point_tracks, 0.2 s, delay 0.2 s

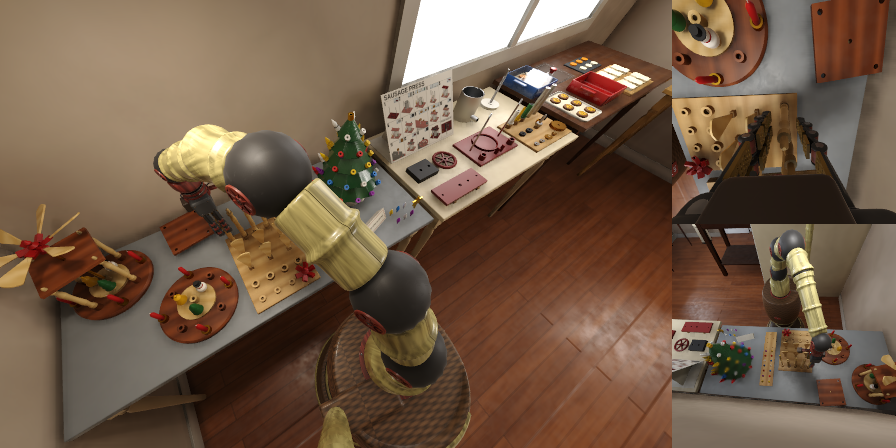R -388 1 828, 0 51 86, -54 -72 43, 40. Base. Camera 1589, 1 -54 -84
0: (203.7, 202.4, 0.725)
1: (223.1, 229.7, 0.815)
2: (217.2, 216.9, 0.841)
base: (0.000, 0.000, 0.000)

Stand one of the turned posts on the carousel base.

0: (203.6, 202.3, 0.724)
1: (221.1, 225.2, 0.823)
2: (219.1, 220.9, 0.832)
